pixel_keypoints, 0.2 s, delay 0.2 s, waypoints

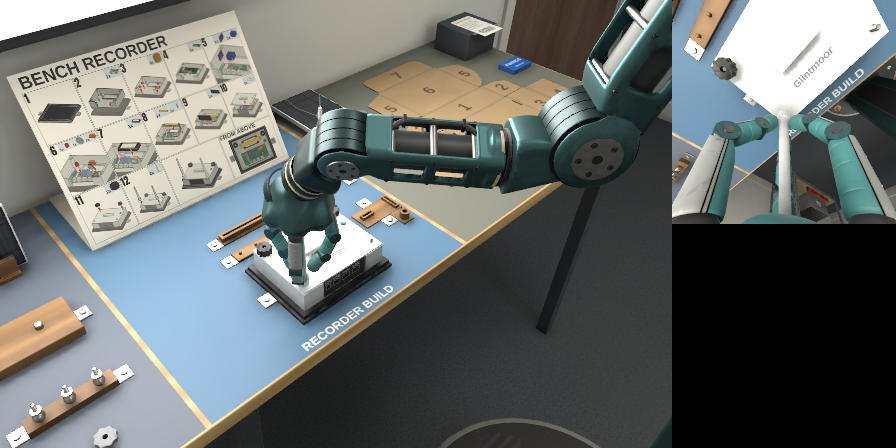R -48 61 844, 0 76 65, 82 37 -43, 17, tips 0 -17 152, 14 8 152, -14 8 153. Base. Camera 1486, 1 -76 -65

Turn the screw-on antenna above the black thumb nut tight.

R462462501455557497476565506t500500500i500500500m501500500 B499500500
